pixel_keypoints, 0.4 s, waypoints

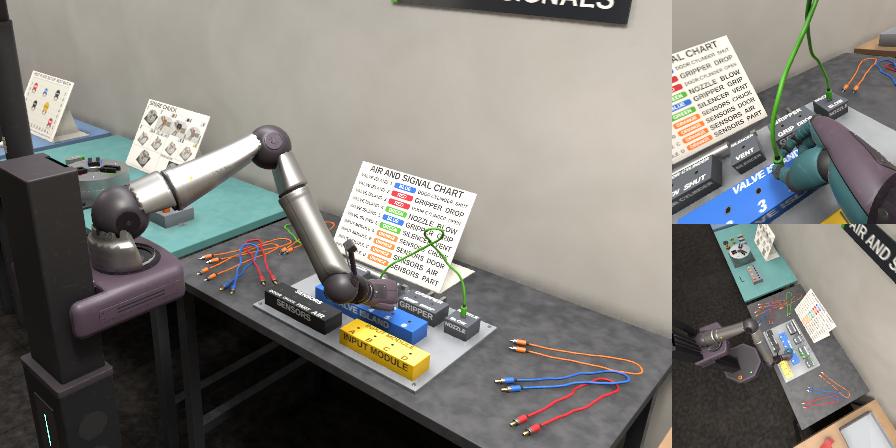R 107 176 1672, -8 25 96, 100 -1 9, 2, tips 15 35 124, 16 59 125, 7 45 62, -10 44 56, -22 42 50. Base. Camera 1726, 2 -92 -40

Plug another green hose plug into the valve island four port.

R549594498539605498545604498t501515495i503484494m500500500r500500500l501500500 B500500500
